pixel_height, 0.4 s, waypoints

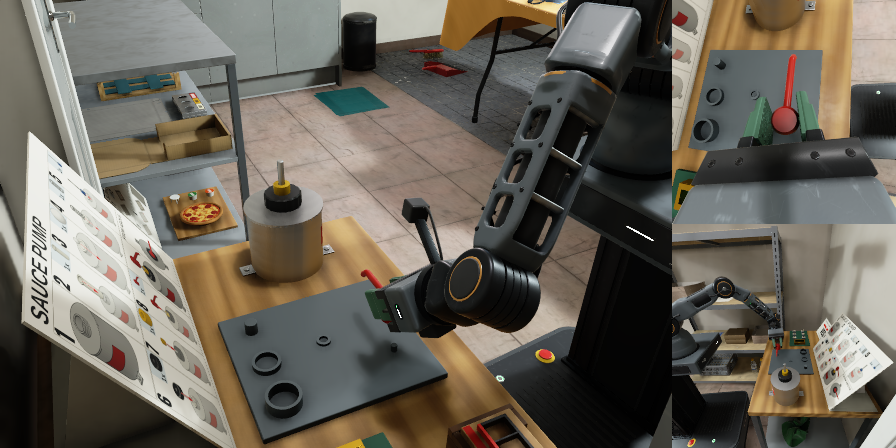R 61 483 584, -48 58 66, 81 -1 59, 31. Camera 577, -1 54 84, 100 2 0

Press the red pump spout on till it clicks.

R350213179500500500490
